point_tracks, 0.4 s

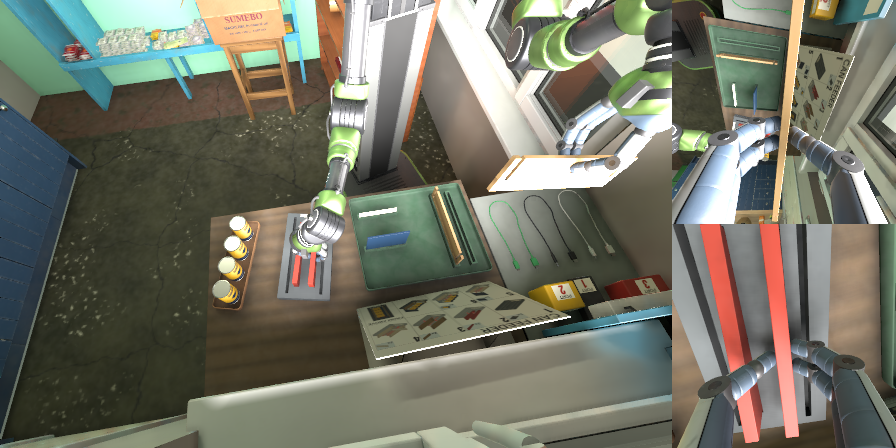R -71 98 939, 11 43 90, 99 -1 -12, 14, tips 0 -16 145, 12 14 147, -12 14 147. L 386 -102 482, -20 54 82, 20 84 -51, 3, tips 0 11 145, 12 -9 146, -12 -9 146. Base. Camera 1734, -4 -44 -90
0: (304.6, 239.9, 0.831)
1: (307.1, 254.3, 0.941)
2: (317.7, 254.4, 0.937)
3: (0.000, -0.016, 0.145)
4: (0.012, 0.014, 0.147)
5: (-0.012, 0.014, 0.147)
10: (654.3, 92.6, 0.385)
11: (579.1, 164.9, 0.477)
12: (570.5, 154.5, 0.488)
13: (0.000, 0.011, 0.145)
14: (0.012, -0.009, 0.146)
15: (-0.012, -0.009, 0.146)
base: (0.000, 0.000, 0.000)

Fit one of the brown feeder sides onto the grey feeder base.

0: (304.2, 239.2, 0.824)
1: (304.7, 253.7, 0.935)
2: (319.3, 253.8, 0.929)
3: (0.000, -0.022, 0.145)
4: (0.012, 0.021, 0.147)
5: (-0.012, 0.021, 0.147)
10: (583.8, 139.2, 0.495)
11: (537.6, 185.6, 0.597)
12: (529.2, 178.9, 0.603)
13: (0.000, 0.000, 0.140)
14: (0.012, 0.001, 0.141)
15: (-0.012, 0.001, 0.141)
